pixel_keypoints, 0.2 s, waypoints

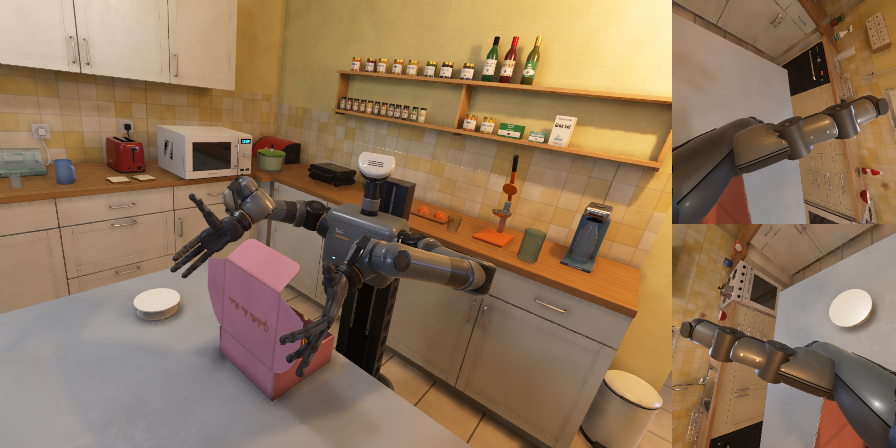R -333 63 838, -12 40 -91, -82 48 32, 96, tips 122 6 51, 28 100 124, 6 153 101, -20 129 111. L -94 161 650, -97 4 -25, -15 -88 44, 96, tips 122 -5 51, 28 -100 125, 6 -155 100, -20 -127 112. Base. Camera 677, 13 -93 -34

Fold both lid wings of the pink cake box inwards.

R384508497t500500500i500500500m500500500r500499500 L508617507t500500500i500501500m500499498r500500500 B500500500
